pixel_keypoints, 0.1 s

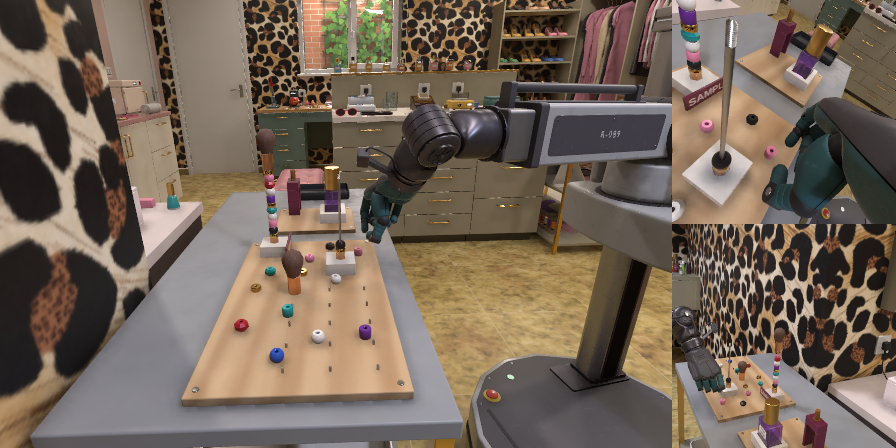R 57 26 711, -23 94 26, -16 -30 94, 9, tips 17 27 104, 18 68 105, 6 36 86, -9 31 78, -19 32 70. Base. Camera 316, -2 -94 -35

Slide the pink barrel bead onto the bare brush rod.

R549432527534527532531521524t500500500i500500500m500500500r500500500l501500500
